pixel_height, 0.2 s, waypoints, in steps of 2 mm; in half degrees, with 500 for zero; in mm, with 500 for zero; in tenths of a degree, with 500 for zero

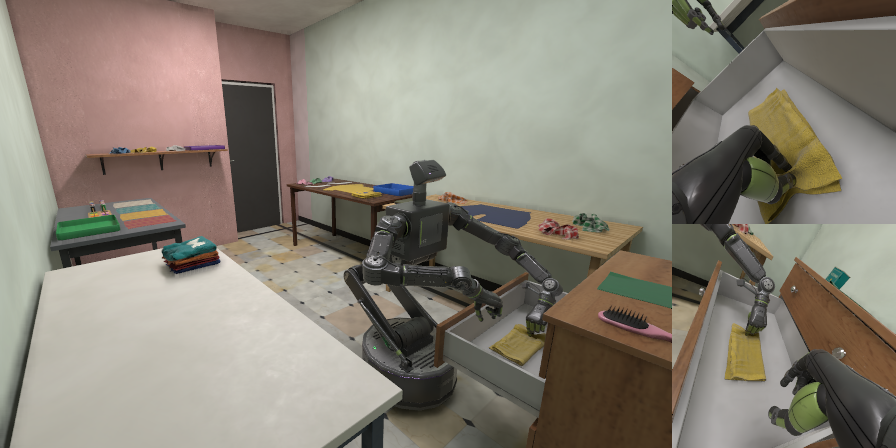R 546 665 1066, 13 99 9, 99 -14 8, 18, tips 15 24 125, 15 70 125, 7 43 74, -10 40 66, -21 39 59. L 839 864 1249, 0 100 0, 81 0 59, 0, tips 16 -35 124, 16 -53 126, 6 -45 63, -10 -41 57, -22 -41 51. Base. Camera 1370, -1 27 96, 100 2 0

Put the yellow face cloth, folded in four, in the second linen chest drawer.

R487316353500501500500t500499499i500500500m500500500l500500500 L530333251500500500500t505461480i509540475m500500500r500498499l500500499 B500500500
